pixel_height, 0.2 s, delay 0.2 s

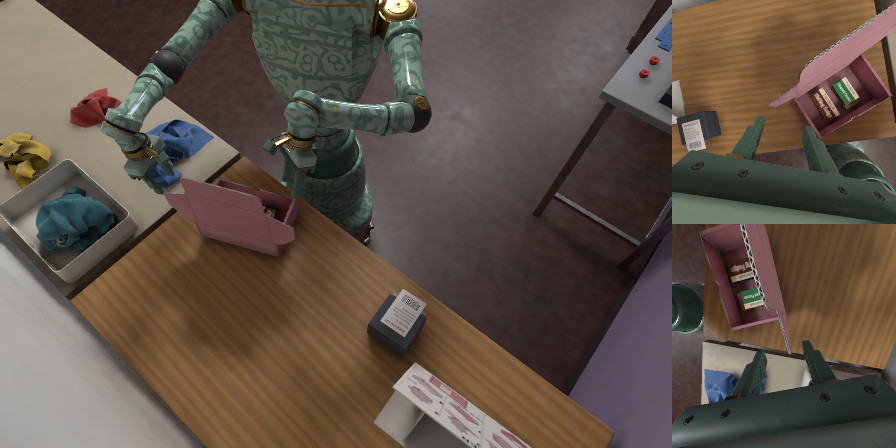R -459 1062 750, 17 98 -4, -31 1 -95, 50. L -115 1008 700, -21 93 -31, -45 18 87, 52. Base. Camera 1334, 0 86 50, 100 0 0

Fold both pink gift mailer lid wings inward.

R164182266499499501500 L287193313507533494500 B500500500
